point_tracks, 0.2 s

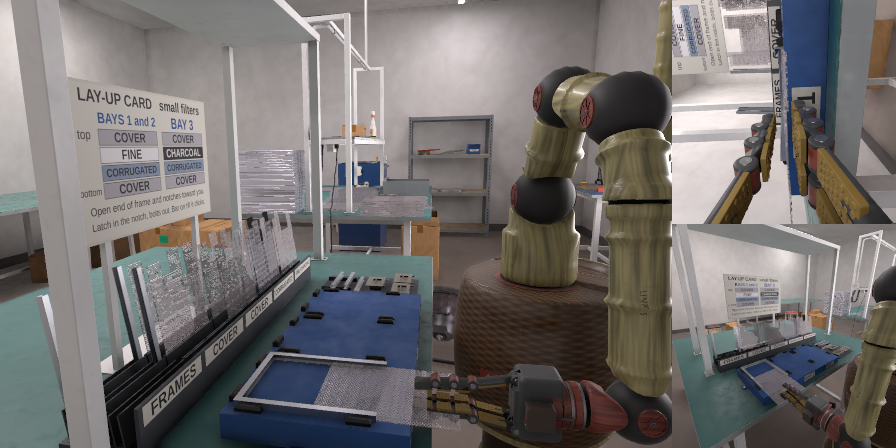R 135 249 649, -98 -1 20, 3 98 17, 16. Base. Camera 1152, -2 -98 -17
0: (513.3, 399.2, 0.625)
1: (427.0, 380.7, 0.645)
2: (426.8, 403.1, 0.652)
base: (0.000, 0.000, 0.000)

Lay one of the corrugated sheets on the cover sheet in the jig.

0: (513.3, 399.1, 0.625)
1: (427.0, 380.7, 0.646)
2: (426.8, 403.1, 0.652)
